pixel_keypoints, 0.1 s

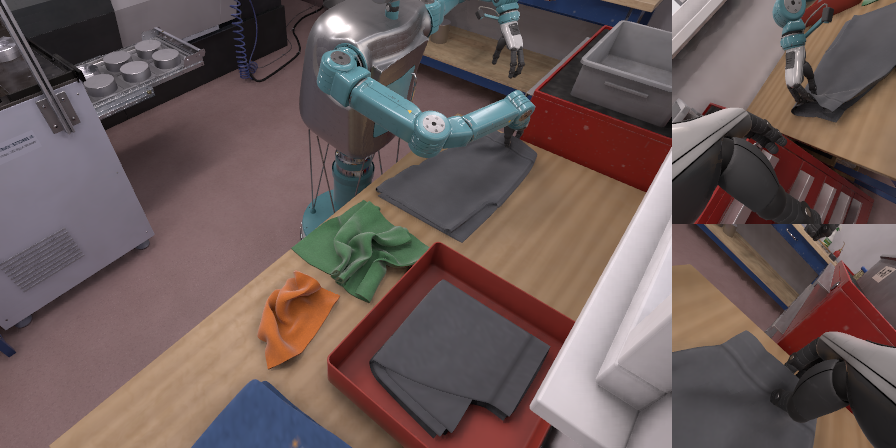R 554 -257 1346, 1 66 75, 66 -57 49, 0, tips 16 45 122, 23 56 125, 4 55 123. L 570 -532 1420, 0 67 74, -36 -69 63, 83, tips 15 3 125, 21 -96 126, 4 -96 125. Base. Camera 867, 0 -68 -74

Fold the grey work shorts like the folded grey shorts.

R683335510669386507671381507t503520489i497483493m501494497 L677212500657256498674275502t500500500m500500500 B500500500
